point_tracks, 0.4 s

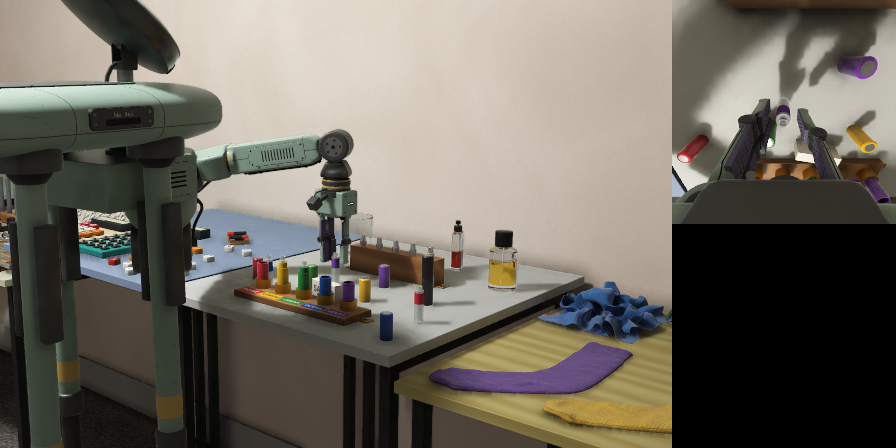R 0 69 1941, 0 98 20, 74 13 -65, 34. Base. Camera 512, 0 -98 -19
0: (335.2, 200.9, 1.917)
1: (326.1, 251.6, 1.959)
2: (344.2, 255.4, 1.923)
base: (0.000, 0.000, 0.000)

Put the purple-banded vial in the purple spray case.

0: (335.1, 200.9, 1.918)
1: (331.6, 252.8, 1.948)
2: (338.3, 254.2, 1.935)
